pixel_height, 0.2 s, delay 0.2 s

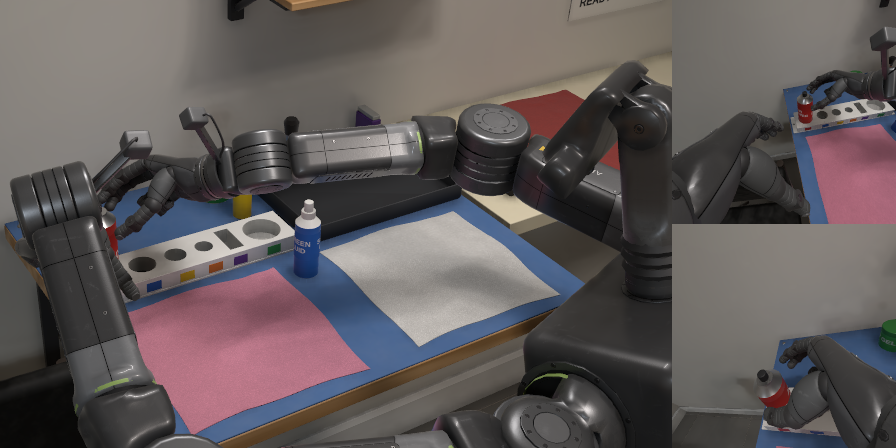R -248 758 1205, -73 60 -31, -39 0 92, 66, tips 15 6 124, 24 87 126, 6 87 125, -10 41 64, -21 39 59. L -225 689 985, 33 89 31, 69 -1 -72, 96, tips 15 12 123, 21 -106 124, 4 -106 125, -13 -107 122, -28 -104 102. Base. Camera 880, 3 53 85, 100 -5 0

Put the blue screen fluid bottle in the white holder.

R176185157506499486501t500499500i500500500m500500500r500499502l500500500 L099265191500500500500 B500500500
